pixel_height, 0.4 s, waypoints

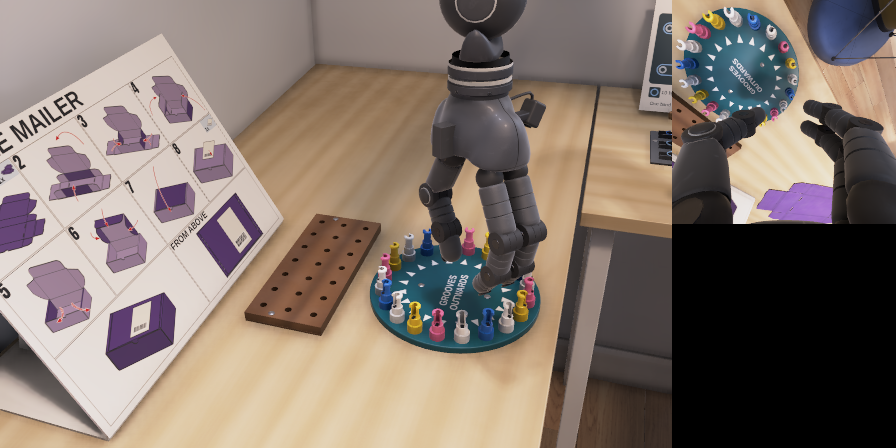R 122 432 614, 0 99 -12, 50 -10 -86, 48, tips 0 -36 176, 15 35 178, -15 34 178. Base. Camera 538, -3 53 85, 100 5 0

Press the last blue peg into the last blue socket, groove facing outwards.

R439175181511500500499t500500500i500501500m500499500 B500500500
